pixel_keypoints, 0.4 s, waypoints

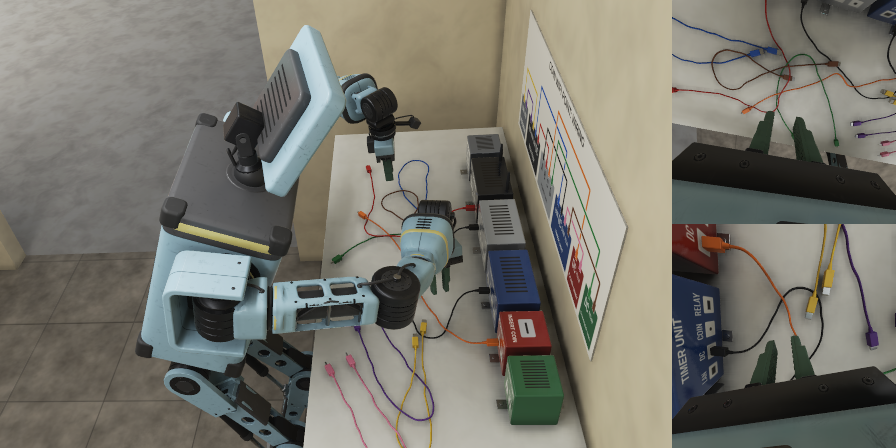R 258 158 1585, 13 86 49, -96 23 -14, 21. L 143 -139 1709, 17 75 64, -5 66 -75, 28. Base. Camera 2042, -9 -76 -65

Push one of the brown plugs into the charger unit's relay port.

R599531501609589501594595501 L546366501552429501552414501 B500535500
